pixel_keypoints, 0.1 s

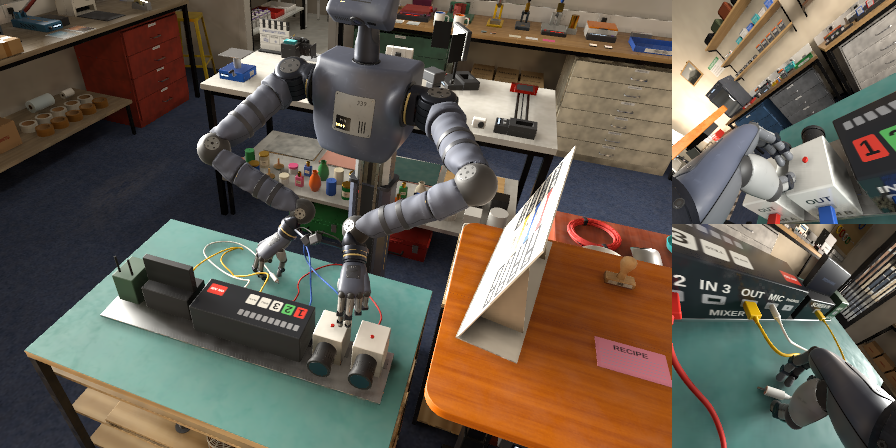R -192 152 1384, -2 82 57, -93 19 -31, 27, tips 15 26 125, 24 68 126, 6 68 125, -10 40 66, -21 39 60. L 20 230 1121, -6 95 29, 4 -29 96, 15, tips 15 -33 124, 24 -62 125, 6 -62 126, -10 -40 66, -21 -39 60. Base. Camera 979, 4 -80 -60

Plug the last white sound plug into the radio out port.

R434528498445571502428579496t500500500i500500500m500500500r500500499l500500500 L511578506508637515507653498t501521503i500500500m500500500r500500500l500500500 B500500500
